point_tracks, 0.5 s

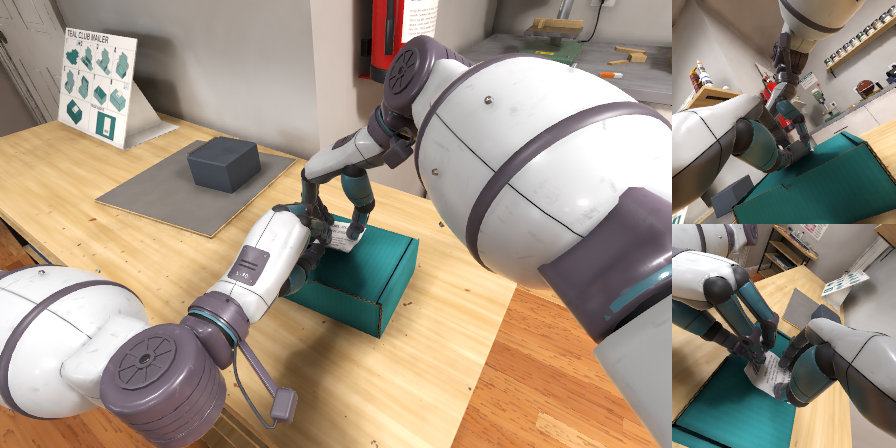R 3 2 559, 4 78 62, -88 -26 39, 29, tips 21 33 153, 30 81 154, 6 83 154. L -27 27 500, 36 -4 93, -20 97 12, 0, tips 22 -47 153, 30 -65 155, 6 -64 154. Base. Camera 441, -3 -79 -62
0: (333.8, 156.3, 0.485)
1: (350.7, 228.5, 0.549)
2: (323.5, 220.4, 0.568)
3: (0.021, 0.033, 0.153)
4: (0.030, 0.081, 0.154)
5: (0.006, 0.083, 0.154)
10: (271.4, 252.2, 0.387)
11: (314.3, 248.7, 0.501)
12: (317.1, 235.1, 0.498)
13: (0.022, -0.047, 0.153)
14: (0.030, -0.065, 0.155)
15: (0.006, -0.064, 0.154)
base: (0.000, 0.000, 0.000)

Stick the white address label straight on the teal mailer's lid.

0: (334.0, 162.2, 0.489)
1: (352.5, 233.5, 0.553)
2: (323.3, 224.8, 0.574)
3: (0.021, 0.032, 0.153)
4: (0.030, 0.089, 0.156)
5: (0.006, 0.083, 0.155)
10: (272.9, 242.6, 0.387)
11: (315.2, 243.4, 0.500)
12: (318.3, 228.3, 0.498)
13: (0.022, -0.044, 0.153)
14: (0.030, -0.069, 0.155)
15: (0.006, -0.068, 0.154)
